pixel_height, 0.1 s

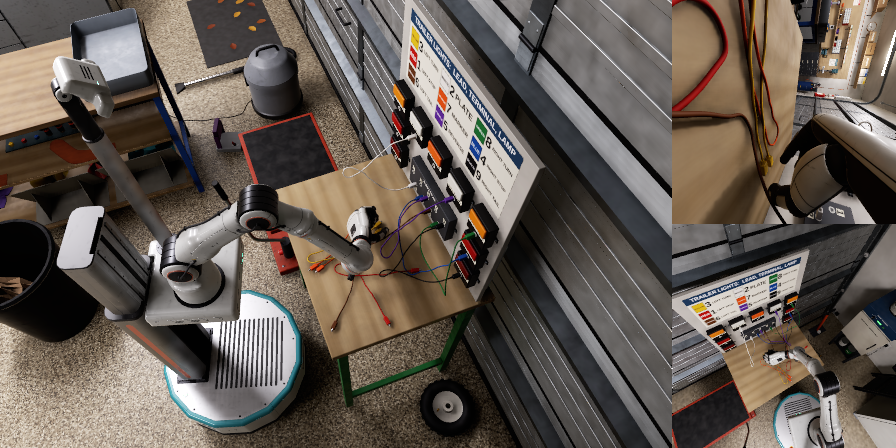R 74 1521 945, 67 56 49, -60 0 80, 22, tips 21 36 176, 22 98 178, 9 62 105, -14 57 94, -30 55 85. Base. Camera 1564, -5 85 53, 100 5 0

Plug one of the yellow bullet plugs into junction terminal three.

R377227043500500500501t500499500i500500500m500500499r500500500l500500500 B500500500
